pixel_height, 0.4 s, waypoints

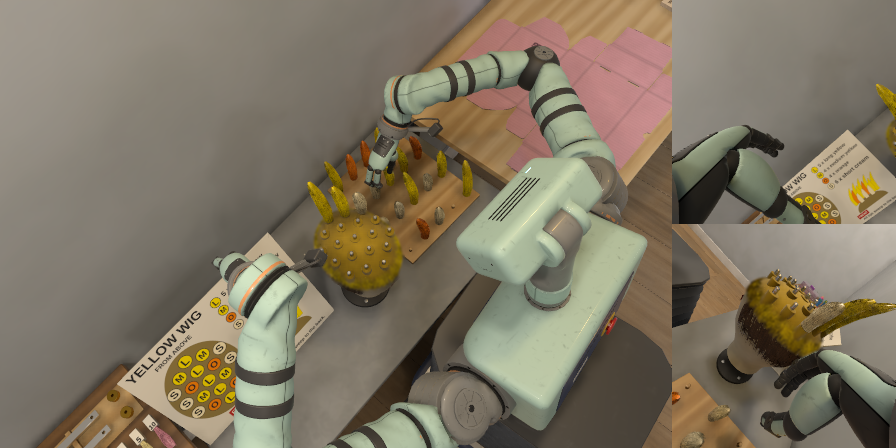R -21 1061 589, 0 100 -2, -67 -1 -75, 28, tips 13 19 104, 20 60 105, 5 60 105. L -217 762 251, 0 100 0, 79 0 -61, 81, tips 13 10 103, 18 -89 104, 3 -90 105. Base. Camera 1302, -11 91 41, 99 12 0

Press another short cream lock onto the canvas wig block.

R396189147502500500501t500500500i500500500m500500500 L253283540500500500500 B500500500
